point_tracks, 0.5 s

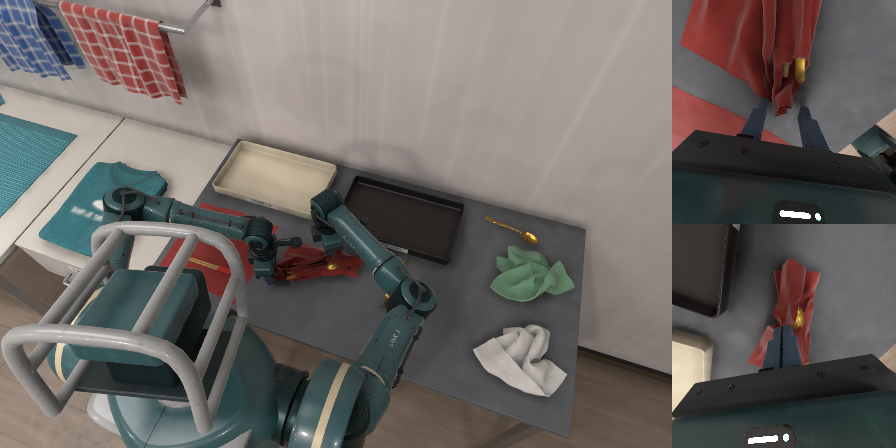R -14 69 1214, 4 55 83, 25 80 -54, 2. L -179 137 1236, 3 55 83, -2 83 -55, 42. Base. Camera 1122, -3 -56 -83
0: (327.5, 223.9, 1.114)
1: (328.8, 244.9, 1.220)
2: (330.7, 251.5, 1.208)
10: (263.6, 250.4, 1.136)
11: (269.6, 282.2, 1.219)
12: (271.8, 262.3, 1.253)
base: (0.000, 0.000, 0.000)

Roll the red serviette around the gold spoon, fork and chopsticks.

0: (327.5, 223.9, 1.114)
1: (328.7, 244.7, 1.220)
2: (330.7, 251.6, 1.208)
10: (263.9, 250.6, 1.136)
11: (269.9, 280.5, 1.222)
12: (271.7, 264.2, 1.250)
